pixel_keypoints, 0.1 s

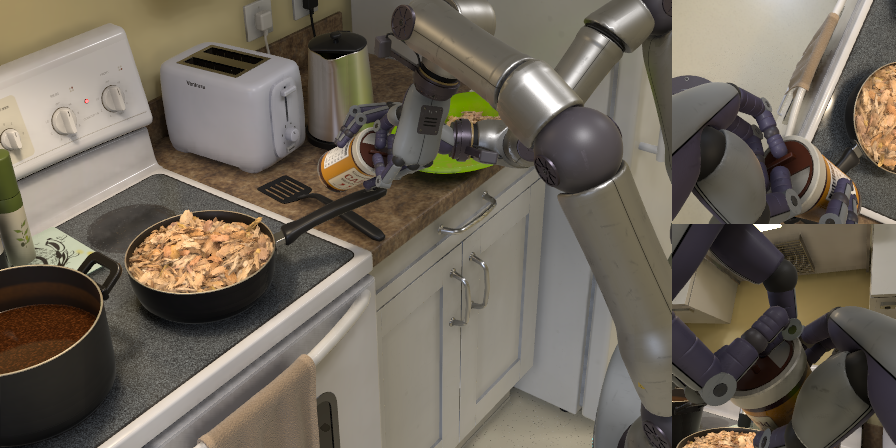R 32 -99 1470, -83 55 4, -55 -83 -12, 59, tips 15 10 137, 25 84 138, 5 87 138, -15 86 134. L 59 -102 1435, -45 20 87, -6 -98 20, 0, tips 17 -39 113, 24 -63 113, 5 -37 99, -11 -31 88. Camera 1836, -5 -85 -53

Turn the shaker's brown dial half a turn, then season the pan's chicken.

R586336499532427498508374499t501527496i499489499m500489498r500496499 L580361500538386500539405500t500499500i500498501m500500500r500499500
